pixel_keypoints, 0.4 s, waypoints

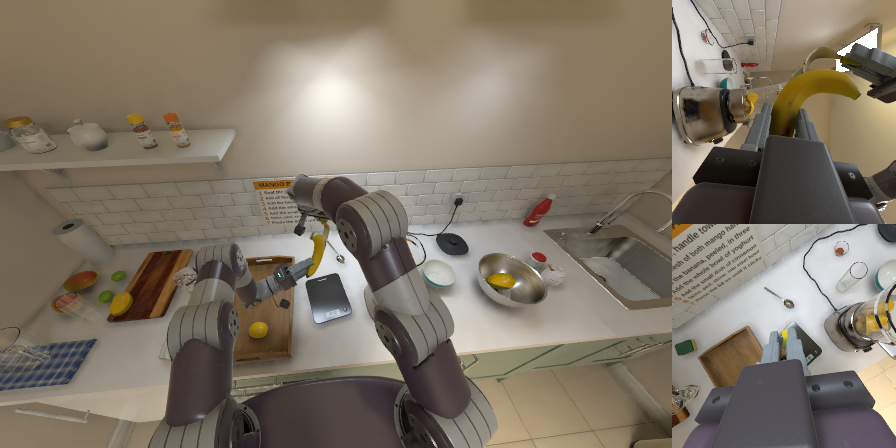R -46 -23 776, 17 28 95, 96 18 -23, 12. L -92 147 805, 87 -44 23, -5 -54 -84, 36. Base. Head -6 43. Camera 1870, 0 -73 -68

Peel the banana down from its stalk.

R481468550488487539492489541 L443585498472557505475564494 B500500500 E500500
